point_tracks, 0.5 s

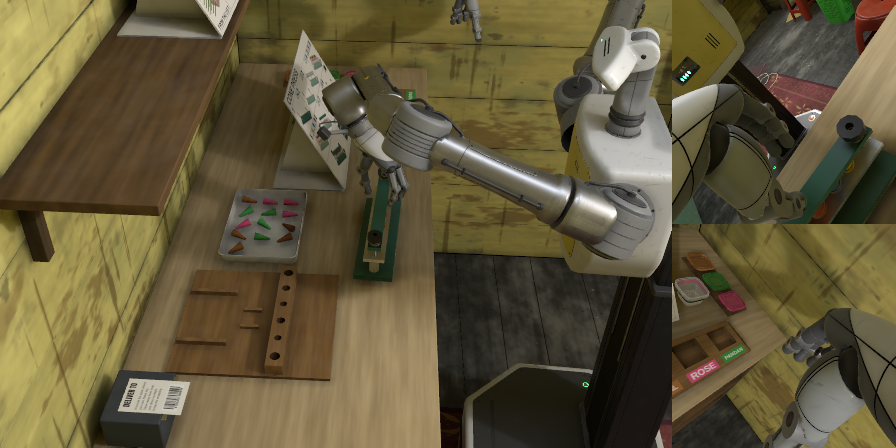R 345 -521 2067, 0 79 61, -31 -58 75, 104, tips 9 -10 133, 25 112 135, 7 113 135, -11 113 131. L 98 -68 1747, 0 79 61, -85 -32 42, 46, tips 13 -19 134, 26 -82 135, 7 -82 135, -11 -44 70. Base. Camera 1189, 0 -79 -61
0: (469.5, -16.9, 1.993)
1: (475.1, 36.6, 2.021)
2: (454.9, 18.3, 2.114)
3: (0.009, -0.010, 0.133)
4: (0.025, 0.112, 0.135)
5: (0.007, 0.113, 0.135)
6: (-0.011, 0.113, 0.131)
10: (380.5, 147.5, 1.674)
11: (365.9, 188.5, 1.761)
12: (391.7, 197.4, 1.734)
13: (0.013, -0.019, 0.134)
14: (0.026, -0.082, 0.135)
15: (0.007, -0.082, 0.135)
16: (-0.011, -0.044, 0.070)
base: (0.000, 0.000, 0.000)

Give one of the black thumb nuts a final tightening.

0: (469.4, -16.8, 1.994)
1: (475.0, 36.7, 2.021)
2: (454.9, 18.4, 2.114)
10: (383.8, 127.4, 1.741)
11: (368.7, 174.4, 1.807)
12: (395.4, 169.4, 1.823)
13: (0.014, -0.019, 0.134)
16: (-0.011, -0.044, 0.071)
